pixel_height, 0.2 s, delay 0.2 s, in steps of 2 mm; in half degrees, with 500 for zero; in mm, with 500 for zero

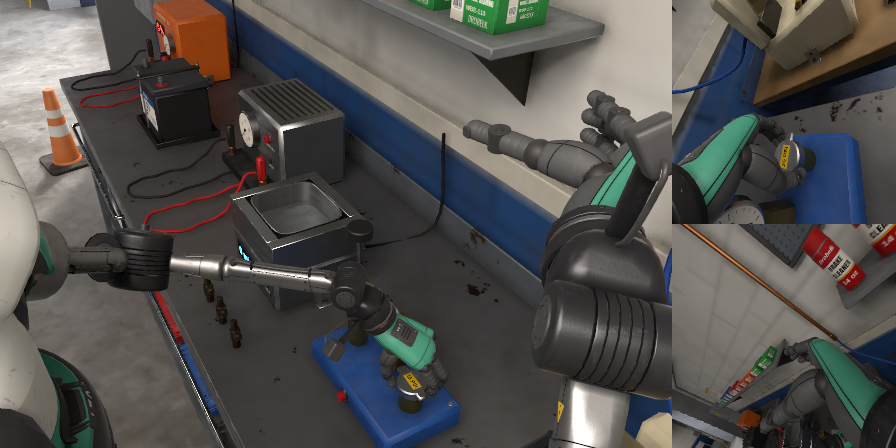R 162 216 461, -40 -6 92, 92 1 40, 96, tips 15 -12 123, 21 106 124, 4 106 125, -13 107 122, -28 104 102. L 122 825 728, 10 98 18, -90 1 44, 49, tips 27 -16 124, 21 -81 126, 5 -78 126, -10 -43 56, -22 -42 51. Camera 1814, 0 57 82, 100 1 0

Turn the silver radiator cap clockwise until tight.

R540119799 L410380495500494500515t495508500i501492500m500492499r500501504l501502502
